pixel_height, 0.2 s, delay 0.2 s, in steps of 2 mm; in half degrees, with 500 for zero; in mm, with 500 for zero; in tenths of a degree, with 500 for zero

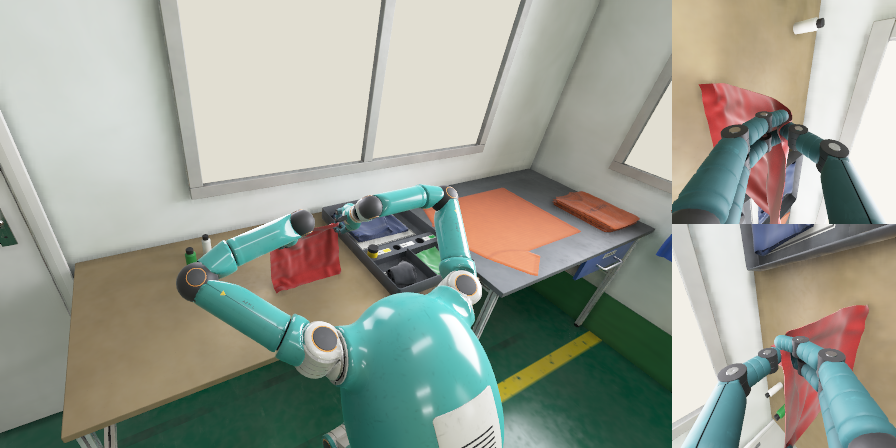R 63 704 1063, -36 70 62, 35 72 -60, 0, tips 0 -4 146, 12 -2 144, -12 6 148. L -132 701 954, -36 69 63, -34 -72 60, 0, tips 0 2 145, 12 -3 147, -12 -3 147. Base. Camera 1727, 5 55 83, 100 -8 0

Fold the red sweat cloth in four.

R331220505499500499500t500526484i500486492m500478488 L273233506498500499500t500478485i500520488m500518490 B500500500
